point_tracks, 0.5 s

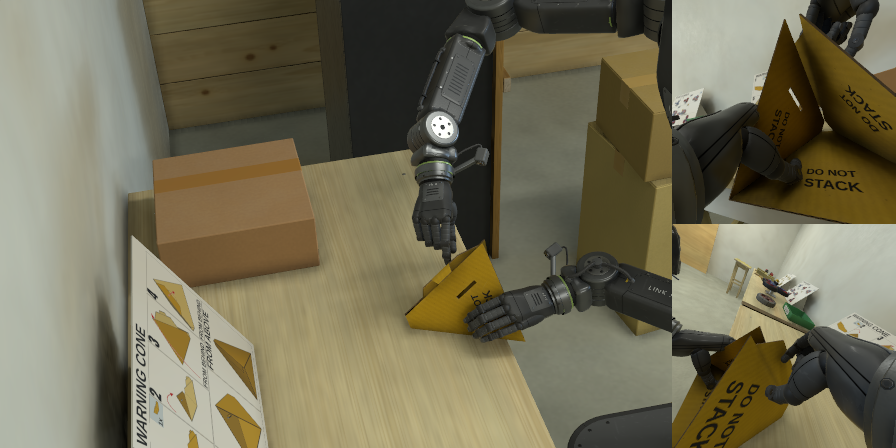R 185 47 1628, 21 94 27, -26 32 -91, 24, tips 13 14 104, 12 64 105, 5 37 62, -9 33 55, -18 33 50. L 239 160 1646, -70 49 53, 62 4 78, 41, tips 15 -16 101, 18 -70 105, 3 -69 105, -10 -70 102, -23 -72 92. Base. Camera 1144, -8 -80 -59
0: (435.5, 181.5, 1.596)
1: (450.9, 247.0, 1.648)
2: (446.7, 256.3, 1.609)
3: (0.013, 0.014, 0.104)
4: (0.012, 0.064, 0.105)
5: (0.005, 0.037, 0.062)
6: (-0.009, 0.033, 0.055)
7: (-0.018, 0.033, 0.050)
10: (538.7, 287.0, 1.583)
11: (489.4, 319.5, 1.670)
12: (470.5, 320.7, 1.622)
13: (0.015, -0.016, 0.101)
14: (0.018, -0.070, 0.105)
15: (0.003, -0.069, 0.105)
16: (-0.010, -0.070, 0.102)
17: (-0.023, -0.072, 0.092)
base: (0.000, 0.000, 0.000)

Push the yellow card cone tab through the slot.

0: (439.7, 193.3, 1.579)
1: (451.0, 253.7, 1.648)
2: (454.2, 265.8, 1.608)
4: (0.013, 0.065, 0.105)
6: (-0.009, 0.034, 0.055)
10: (538.0, 290.1, 1.588)
11: (491.2, 322.8, 1.681)
12: (467.3, 324.2, 1.619)
13: (0.003, 0.000, 0.101)
15: (0.003, -0.070, 0.105)
